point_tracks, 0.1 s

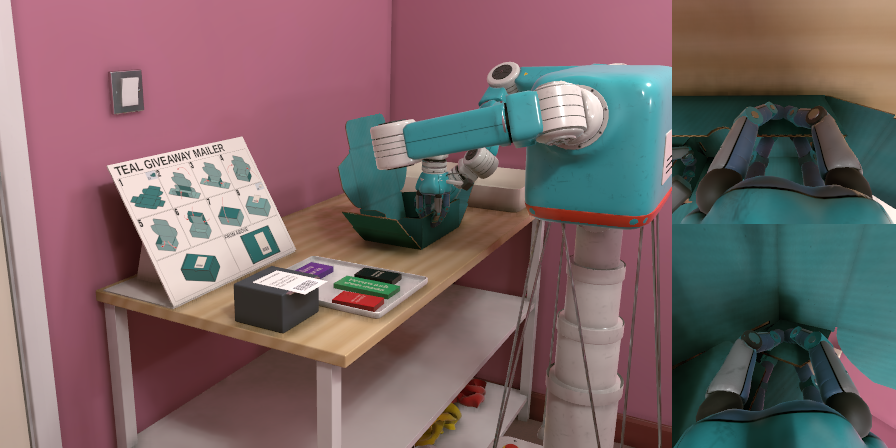R 230 -51 1992, -66 51 55, -3 -75 66, 2, tips 0 -7 123, 7 0 123, 0 8 123, -8 0 122. L 235 -5 1790, 0 96 28, 23 27 -93, 1, tips 0 7 122, 7 0 122, 0 -7 122, -7 0 123. Base. Camera 535, 0 -96 -27
0: (452.5, 180.4, 1.926)
1: (419.9, 207.3, 1.985)
2: (419.1, 201.5, 1.999)
3: (0.000, -0.007, 0.123)
4: (0.007, 0.000, 0.123)
5: (0.000, 0.008, 0.123)
6: (-0.008, 0.000, 0.122)
10: (432.9, 173.1, 1.757)
11: (432.4, 222.2, 1.781)
12: (429.4, 219.9, 1.800)
13: (0.000, 0.007, 0.122)
14: (0.007, 0.000, 0.122)
15: (0.000, -0.007, 0.122)
16: (-0.007, 0.000, 0.123)
base: (0.000, 0.000, 0.000)

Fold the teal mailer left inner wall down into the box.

0: (453.7, 185.0, 1.928)
1: (421.6, 212.0, 1.987)
2: (420.7, 206.7, 2.000)
3: (0.001, 0.002, 0.118)
4: (-0.008, 0.000, 0.114)
5: (0.003, -0.006, 0.115)
6: (0.003, 0.000, 0.115)
10: (432.2, 174.8, 1.758)
11: (432.1, 223.8, 1.782)
12: (429.2, 221.6, 1.801)
13: (-0.001, -0.019, 0.101)
14: (-0.032, 0.001, 0.075)
15: (-0.002, 0.032, 0.075)
16: (0.034, 0.001, 0.080)
